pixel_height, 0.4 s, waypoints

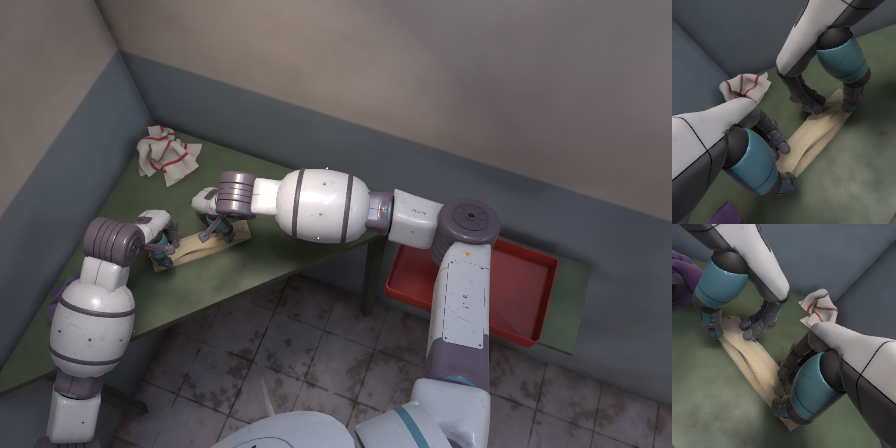R -275 1230 566, 7 99 -15, -70 16 70, 30, tips 21 33 153, 30 83 155, 6 83 155. L -390 1230 513, 7 98 -16, 1 -16 -99, 30, tips 21 -33 154, 30 -83 154, 6 -83 155. Base. Camera 1286, 0 90 43, 100 0 0

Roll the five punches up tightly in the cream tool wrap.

R220231053500500500501t500500500i500500500m500500500 L169251054500500500501t500500500i500500500m500500500 B500500500
